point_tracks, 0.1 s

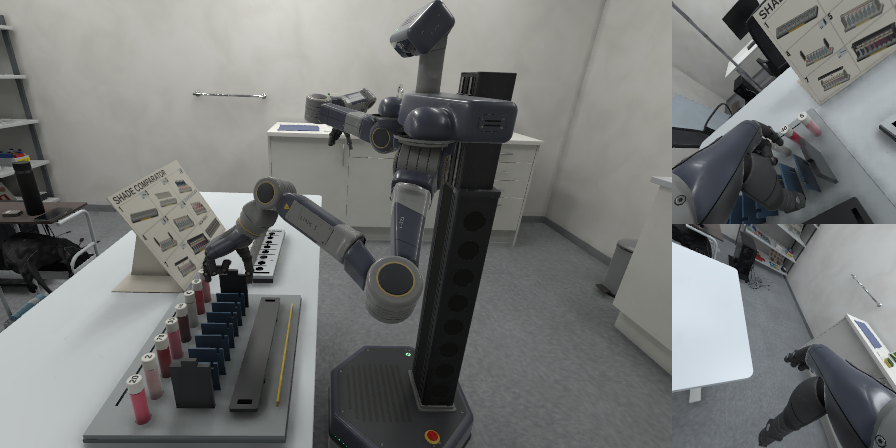R 20 -360 1612, -4 92 38, -78 -27 57, 96, tips 15 -12 123, 21 106 124, 4 106 125, -13 107 122, -28 104 102. L -244 122 803, -4 92 38, 100 3 4, 52, tips 15 -1 125, 15 -93 125, 6 -43 75, -10 -40 67, -21 -40 59. Base. Camera 550, 4 -92 -38
0: (340.6, 116.9, 1.566)
1: (349.6, 146.0, 1.579)
2: (329.6, 142.4, 1.645)
3: (0.015, -0.012, 0.123)
4: (0.021, 0.106, 0.124)
5: (0.004, 0.106, 0.125)
6: (-0.013, 0.107, 0.122)
7: (-0.028, 0.104, 0.102)
10: (223.2, 228.1, 0.757)
11: (243.5, 276.9, 0.804)
12: (211.4, 276.2, 0.801)
13: (0.015, -0.001, 0.125)
14: (0.015, -0.093, 0.125)
15: (0.006, -0.043, 0.075)
16: (-0.010, -0.040, 0.067)
17: (-0.021, -0.040, 0.059)
base: (0.000, 0.000, 0.000)

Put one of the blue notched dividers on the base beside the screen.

0: (340.6, 116.8, 1.566)
1: (349.6, 146.0, 1.579)
2: (329.6, 142.4, 1.645)
10: (223.3, 233.3, 0.762)
11: (243.4, 281.5, 0.809)
12: (211.7, 280.8, 0.806)
13: (0.015, -0.002, 0.125)
15: (0.006, -0.043, 0.074)
